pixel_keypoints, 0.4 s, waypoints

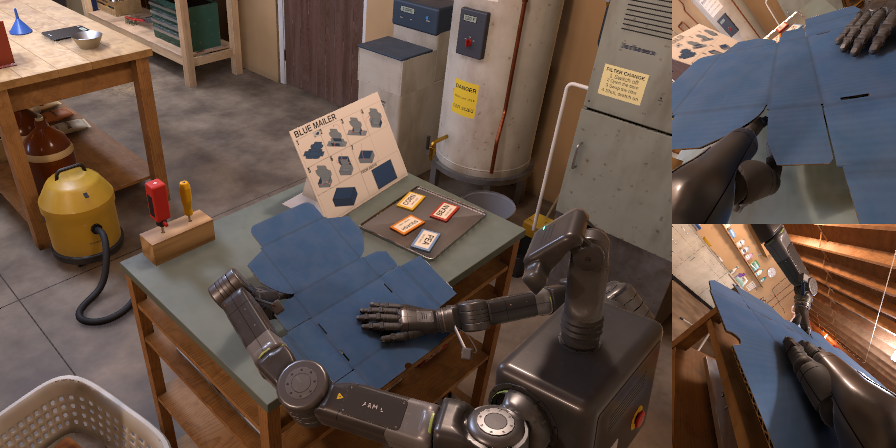R 126 290 1502, -64 54 54, -76 -44 -47, 30, tips 55 104 74, 27 144 96, 4 154 101, -18 146 96, -40 123 85. L -161 245 1452, 0 81 58, -43 53 -73, 50, tips 28 -83 86, 27 -143 97, 4 -154 102, -9 -33 67, -18 -31 69. Base. Camera 1874, 2 -83 -55

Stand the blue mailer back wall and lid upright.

R581633502562686493547677500t500500500i500500501m501499501r500498502l501499498 L429588482428655492445621490t500500501i499499499m500500500r500500501l500498495 B500500500
